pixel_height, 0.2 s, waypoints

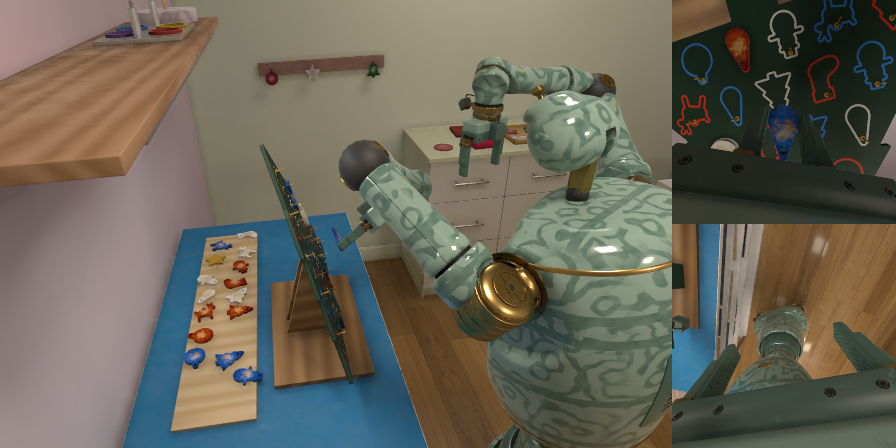R 335 462 1085, -2 100 -1, 80 2 59, 110. L -3 605 977, -77 62 -13, -16 -39 -91, 34. Base. Camera 862, -2 49 87, 100 4 0

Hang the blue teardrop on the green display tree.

R479164400500500500500 L341242230510489504467 B500500500
